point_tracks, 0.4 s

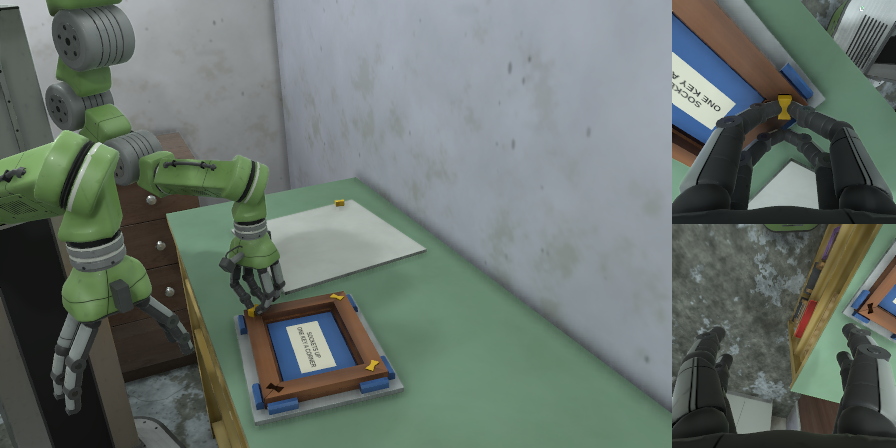R -260 176 724, 5 91 42, 73 -32 61, 126, tips 18 -74 147, 18 74 147, -18 74 147, -18 -74 147. L -147 152 1136, 5 91 42, -87 -17 47, 2, tips 18 9 146, 18 -9 146, -18 -4 145, -18 6 145. Base. Camera 653, -5 -91 -42
0: (104.2, 280.9, 0.673)
1: (66.1, 394.1, 0.679)
2: (177.7, 338.5, 0.768)
3: (0.018, -0.074, 0.147)
4: (0.018, 0.074, 0.147)
5: (-0.018, 0.074, 0.147)
6: (-0.018, -0.074, 0.147)
10: (252.3, 246.5, 1.086)
11: (254.8, 300.1, 1.141)
12: (263.8, 302.6, 1.131)
13: (0.018, 0.009, 0.146)
14: (0.018, -0.009, 0.146)
15: (-0.018, -0.004, 0.145)
16: (-0.018, 0.006, 0.145)
base: (0.000, 0.000, 0.000)

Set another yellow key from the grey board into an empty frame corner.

0: (104.5, 280.9, 0.673)
1: (66.4, 394.0, 0.679)
2: (178.0, 338.4, 0.768)
10: (252.1, 245.1, 1.084)
11: (253.4, 298.4, 1.141)
12: (264.7, 301.7, 1.129)
13: (0.018, 0.012, 0.145)
14: (0.018, -0.012, 0.146)
15: (-0.018, -0.008, 0.145)
16: (-0.018, 0.009, 0.145)
